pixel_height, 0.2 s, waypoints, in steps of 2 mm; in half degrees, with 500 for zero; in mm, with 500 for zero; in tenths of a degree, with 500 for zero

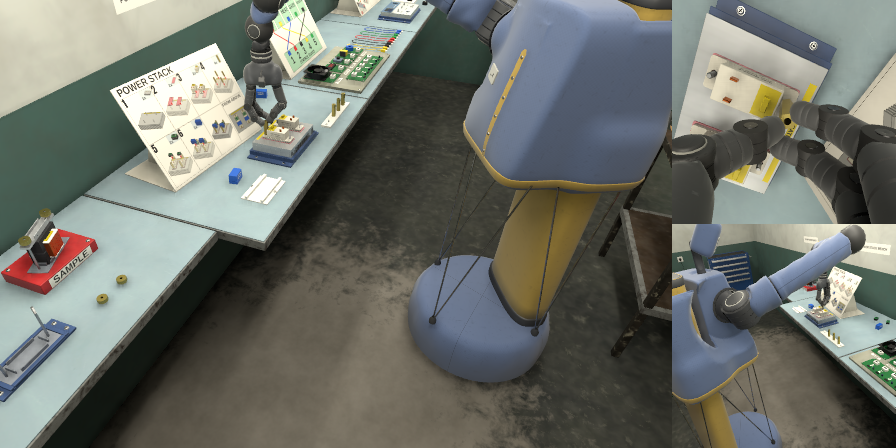R -196 653 1310, 1 100 -1, -100 0 -1, 0, tips 0 -11 175, 15 14 178, -15 -1 173. Base. Camera 1579, 2 63 77, 100 -3 0

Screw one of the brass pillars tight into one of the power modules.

R265116463500500500500t500499500i500499500m500499500 B500500500
